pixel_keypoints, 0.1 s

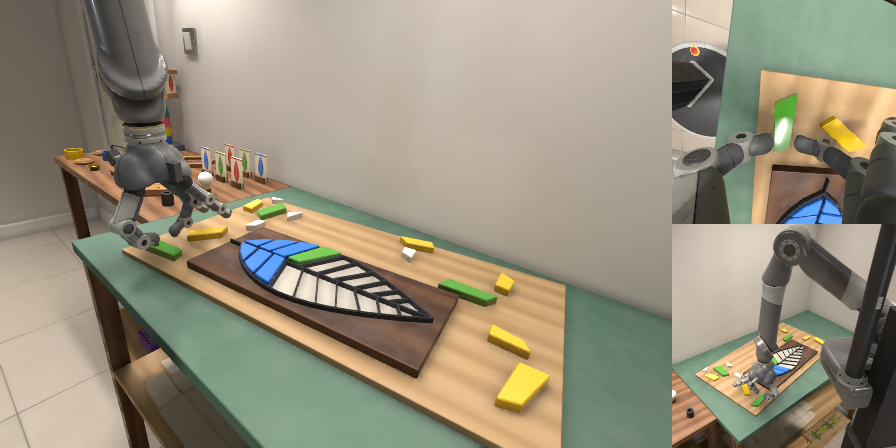R -311 26 640, -4 90 43, 46 -36 81, 24, tips 0 -25 158, 30 123 158, 0 23 160, -30 125 157. Base. Camera 339, 6 -92 -39

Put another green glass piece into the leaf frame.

R317426501317529497340513504t500500500i500502498m500500500r500499501 B500500500
